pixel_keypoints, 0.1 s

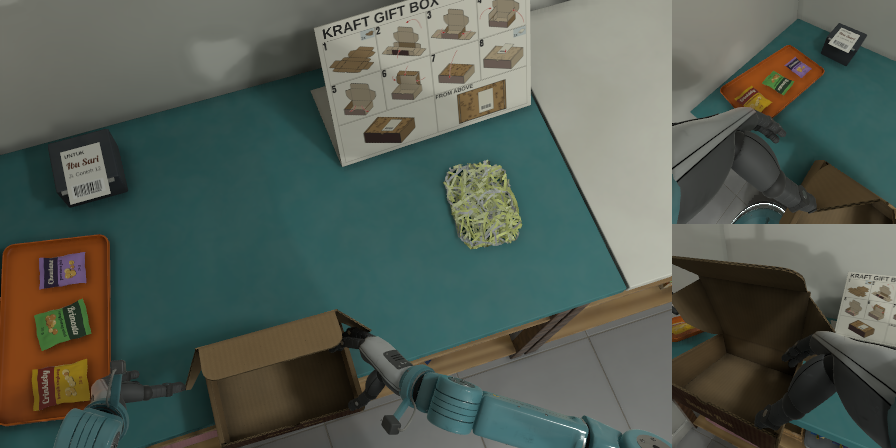R 16 249 1221, -58 43 70, -29 -90 31, 83, tips 15 -2 125, 21 96 126, 4 96 126. L -290 251 1167, 58 -6 81, 81 0 -58, 91, tips 15 10 123, 21 -96 125, 4 -96 125. Base. Camera 1338, 0 -38 -93

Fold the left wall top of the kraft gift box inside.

R573686503536767501517673502t500500500i500500500m500500500 L261759510344758516301724507t500490502m500500500 B500500500
